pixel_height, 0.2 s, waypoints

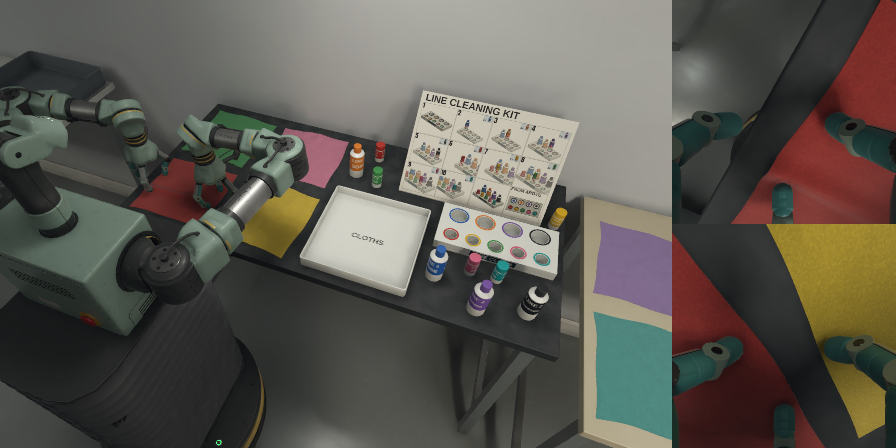R -346 929 891, 7 100 -2, 16 -3 -99, 68, tips 0 -43 147, 37 21 147, -34 20 146. L -577 929 978, -6 100 3, 77 3 63, 71, tips 0 43 146, 38 -22 146, -37 -23 146. Base. Camera 946, 0 76 65, 100 0 0

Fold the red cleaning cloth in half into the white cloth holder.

R218197016500500500485t500507499i492495498m507495499 L151177015500500500486t500494499i492504499m507505499 B500500500
